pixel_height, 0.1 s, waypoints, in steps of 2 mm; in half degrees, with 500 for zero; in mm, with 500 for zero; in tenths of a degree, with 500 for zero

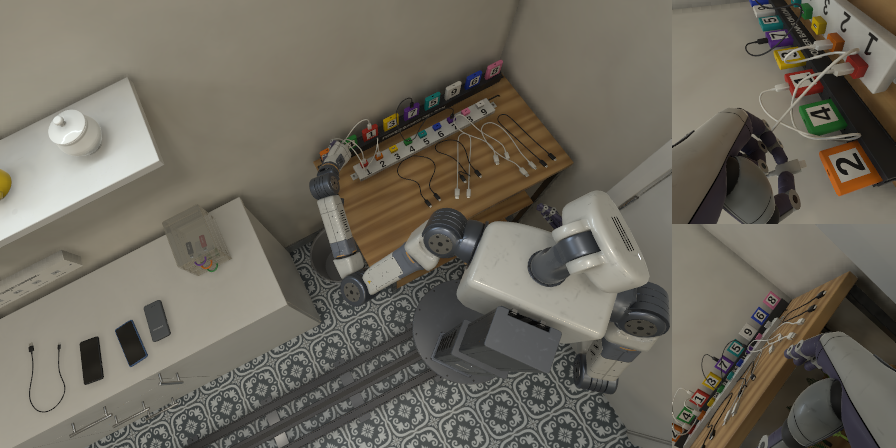R 482 1415 453, -92 -2 40, 40 -1 92, 96, tips 15 -12 123, 21 106 124, 4 106 125, -13 107 122, -28 104 102. L -188 1280 697, -46 56 69, -83 1 -56, 2, tips 18 -34 106, 19 -57 108, 7 -45 63, -10 -43 56, -22 -42 51. Base. Camera 2256, -13 94 32, 99 13 0

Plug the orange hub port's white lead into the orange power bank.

R536221421501499499500r500500500 L325144481518497510498t501494497i501508495m500501501r500500500l501501501 B500500500
